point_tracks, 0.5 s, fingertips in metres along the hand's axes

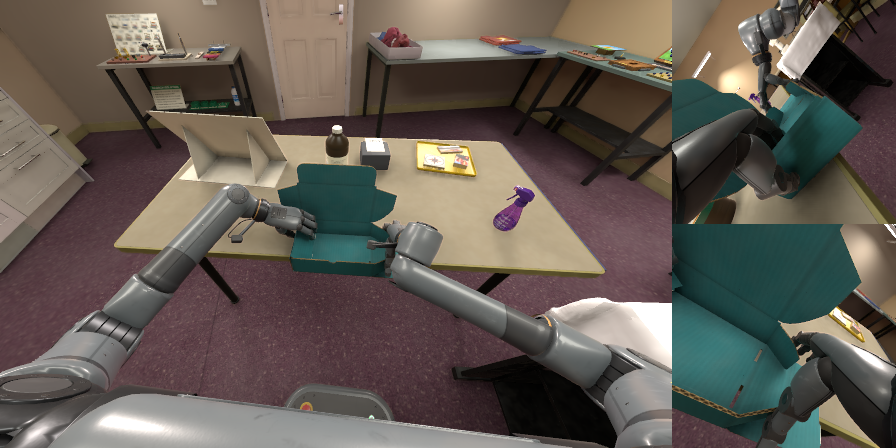R 153 82 659, -7 65 76, 17 -74 65, 96, tips 16 -27 113, 31 122 113, 6 124 113, -19 119 113. L -102 34 693, 33 44 83, -94 9 33, 37, tips 17 -19 123, 26 -74 124, 6 -72 124, -15 -69 121. Base. Head 6 49. Camera 1309, 0 -66 -75
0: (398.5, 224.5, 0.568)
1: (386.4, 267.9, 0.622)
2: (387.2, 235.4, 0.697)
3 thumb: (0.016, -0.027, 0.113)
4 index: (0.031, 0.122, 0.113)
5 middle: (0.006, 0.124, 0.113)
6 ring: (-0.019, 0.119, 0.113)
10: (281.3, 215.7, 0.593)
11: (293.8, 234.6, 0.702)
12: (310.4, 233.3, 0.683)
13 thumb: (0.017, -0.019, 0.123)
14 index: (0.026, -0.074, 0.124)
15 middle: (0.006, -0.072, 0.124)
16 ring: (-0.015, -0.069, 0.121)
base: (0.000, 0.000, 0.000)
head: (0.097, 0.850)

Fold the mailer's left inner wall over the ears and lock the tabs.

0: (398.4, 224.6, 0.569)
1: (386.3, 268.0, 0.622)
2: (387.1, 235.5, 0.698)
3 thumb: (0.016, -0.026, 0.113)
4 index: (0.032, 0.121, 0.113)
6 ring: (-0.019, 0.118, 0.114)
10: (291.0, 220.2, 0.596)
11: (295.8, 236.5, 0.707)
12: (309.1, 236.8, 0.701)
13 thumb: (0.017, -0.029, 0.122)
14 index: (0.026, -0.065, 0.123)
15 middle: (0.006, -0.068, 0.123)
16 ring: (-0.014, -0.065, 0.121)
head: (0.095, 0.849)
